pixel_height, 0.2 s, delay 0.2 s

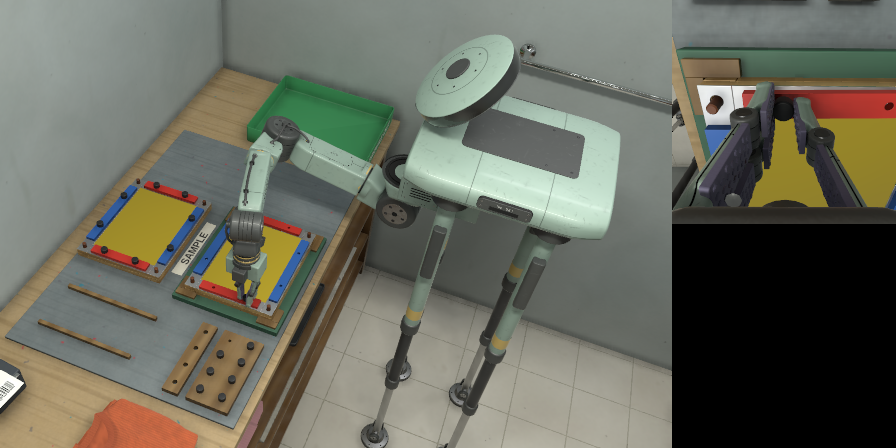R -90 1374 1052, 0 100 0, -94 0 34, 15. Base. Camera 1457, 7 72 69, 100 -10 0

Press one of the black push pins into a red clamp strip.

R245294081500500500513 B500500500
